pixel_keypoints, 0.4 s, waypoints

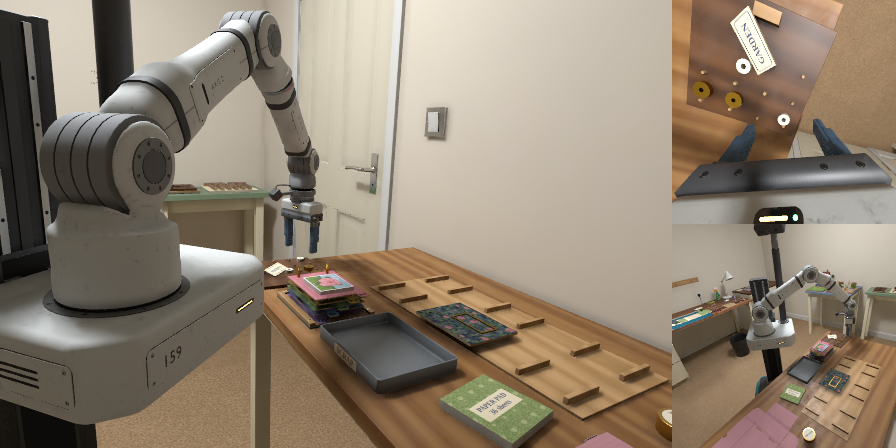R -95 56 1164, -4 97 22, -76 -18 63, 82. Base. Camera 363, 4 -98 -22

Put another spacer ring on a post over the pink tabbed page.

R465467500473537512456529490 B500500500
